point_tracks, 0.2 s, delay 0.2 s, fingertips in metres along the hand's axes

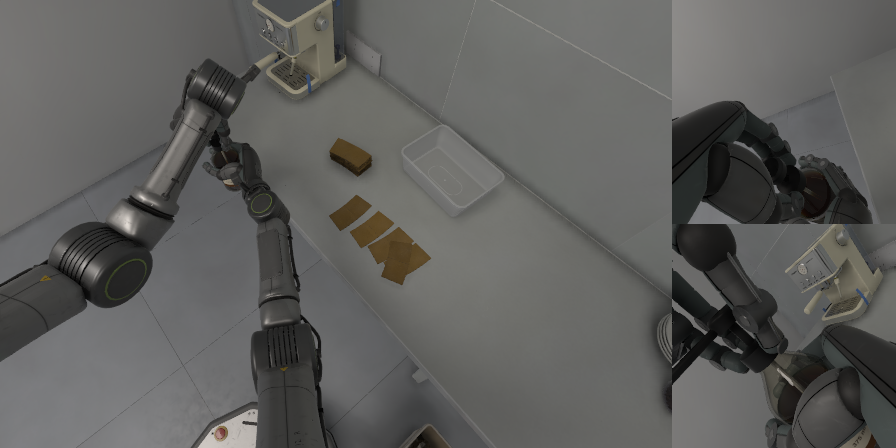R -309 -167 928, -91 -17 38, 34 -84 43, 17, tips 17 30 145, 24 71 147, 6 60 147, -15 71 144, -33 105 130. L -272 -189 844, 5 45 89, 85 45 -28, 27, tips 18 -33 148, 28 -79 149, 7 -78 149, -12 -48 78, -26 -46 70. Camera 900, -3 -47 -88
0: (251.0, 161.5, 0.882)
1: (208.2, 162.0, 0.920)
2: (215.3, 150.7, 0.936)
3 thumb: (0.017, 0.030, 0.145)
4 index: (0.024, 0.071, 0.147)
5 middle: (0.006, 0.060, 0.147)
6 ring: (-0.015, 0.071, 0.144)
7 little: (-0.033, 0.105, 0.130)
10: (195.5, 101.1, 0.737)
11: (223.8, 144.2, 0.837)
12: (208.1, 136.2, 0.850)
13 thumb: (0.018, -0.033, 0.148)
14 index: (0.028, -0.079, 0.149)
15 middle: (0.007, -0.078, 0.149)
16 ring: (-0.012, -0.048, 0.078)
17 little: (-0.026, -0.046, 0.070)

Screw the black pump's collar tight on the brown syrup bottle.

0: (251.5, 159.1, 0.883)
1: (209.2, 160.4, 0.922)
2: (213.0, 153.5, 0.932)
3 thumb: (0.021, 0.054, 0.140)
4 index: (0.024, 0.059, 0.143)
5 middle: (0.005, 0.057, 0.145)
6 ring: (-0.015, 0.069, 0.143)
7 little: (-0.032, 0.106, 0.130)
10: (194.8, 101.5, 0.736)
11: (216.1, 145.1, 0.837)
12: (214.8, 135.3, 0.850)
13 thumb: (0.021, -0.063, 0.137)
14 index: (0.026, -0.062, 0.144)
15 middle: (0.007, -0.062, 0.143)
16 ring: (-0.012, -0.048, 0.073)
17 little: (-0.024, -0.048, 0.065)
